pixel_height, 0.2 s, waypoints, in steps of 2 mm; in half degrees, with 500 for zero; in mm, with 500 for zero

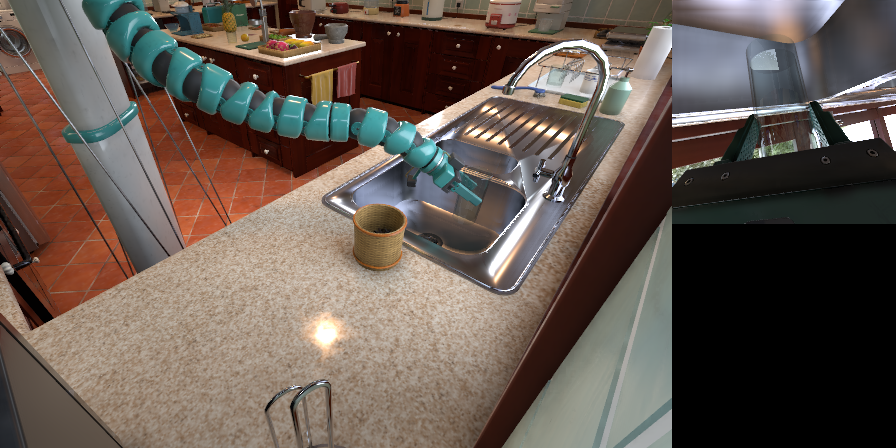R 343 475 746, 81 57 -14, 16 0 99, 65. Camera 1397, -1 61 79, 100 1 0

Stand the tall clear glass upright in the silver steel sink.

R470200449500500500489
